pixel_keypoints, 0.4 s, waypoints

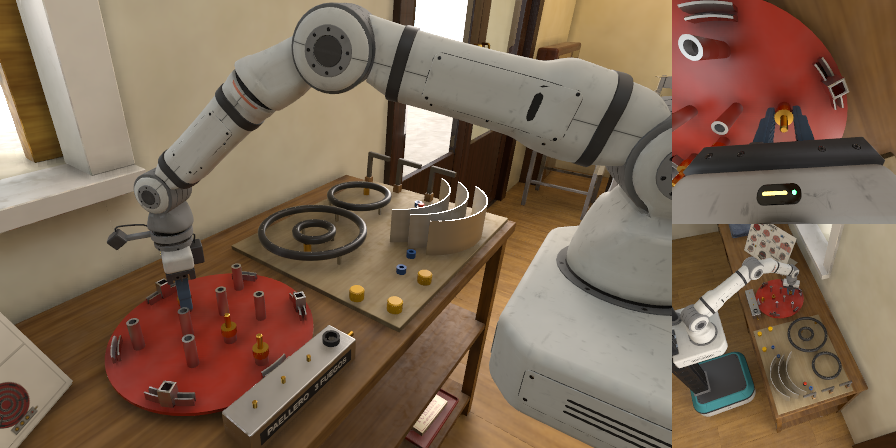R -285 141 798, 0 89 45, -42 -41 81, 25. Base. Camera 535, 0 -89 -46

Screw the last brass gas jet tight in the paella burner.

R338527500348615511351605489 B500500500
